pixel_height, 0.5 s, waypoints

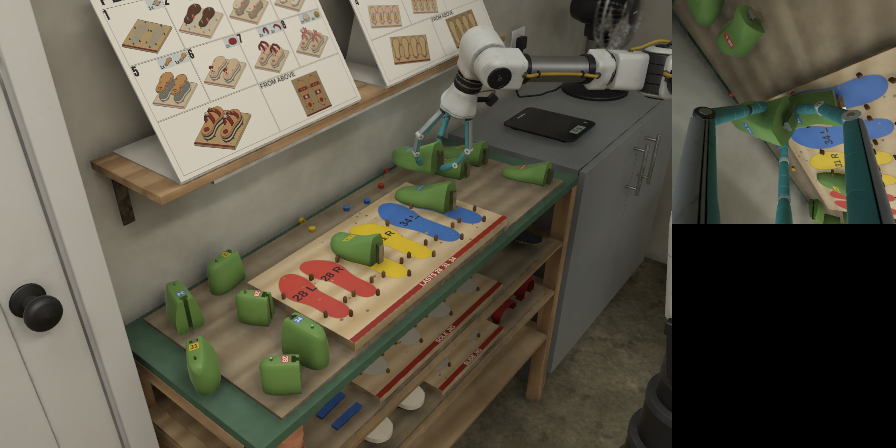R 195 664 1335, -27 94 22, -18 17 -97, 51, tips 0 -35 198, 22 14 198, -30 17 199. Base. Camera 785, -3 53 85, 100 5 0

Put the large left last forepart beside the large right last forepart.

R423189108500501499486t500530492i468479487m536474486 B500501500
